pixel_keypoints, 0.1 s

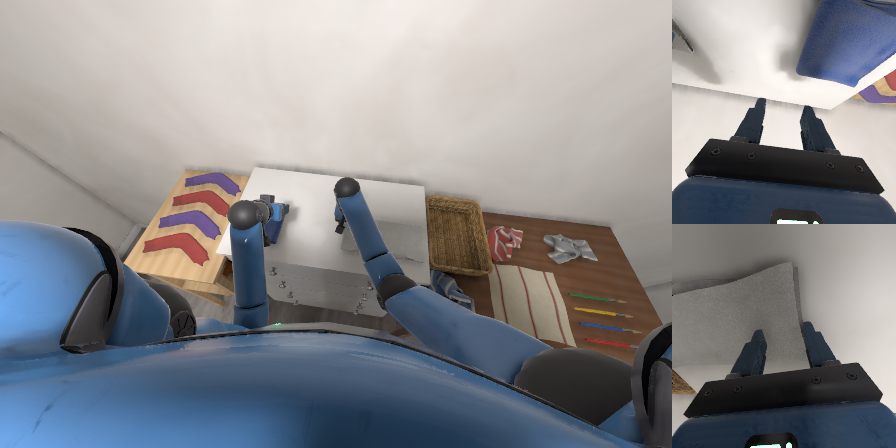R 56 13 855, 11 51 85, -98 -8 17, 53. L -196 -55 757, 10 -16 98, -99 -13 8, 50. Base. Head 9 59. Camera 1172, 0 -51 -86

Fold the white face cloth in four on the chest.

R511477502522505502503502501 L427480499432472499451476499 B500500500
